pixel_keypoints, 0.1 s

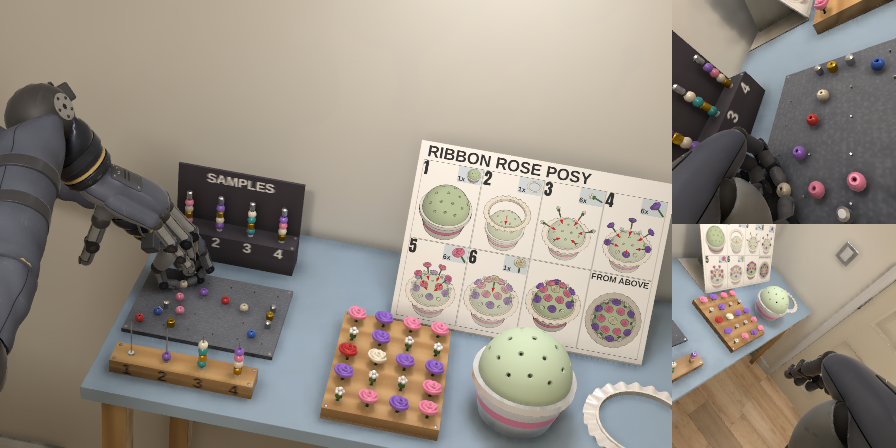R -238 38 1337, -11 82 56, 98 -1 21, 96, tips 15 -12 123, 21 106 124, 4 106 125, -13 107 122, -28 104 102. L -257 107 1876, -11 82 56, -90 16 -41, 2, tips 17 -34 107, 18 -59 108, 6 -43 74, -10 -40 66, -21 -39 60. Camera 1162, 11 -82 -56

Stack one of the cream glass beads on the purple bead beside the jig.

R303418500 L349507500338597500354593501t500501500i500502499m500500497r500500497l500500497
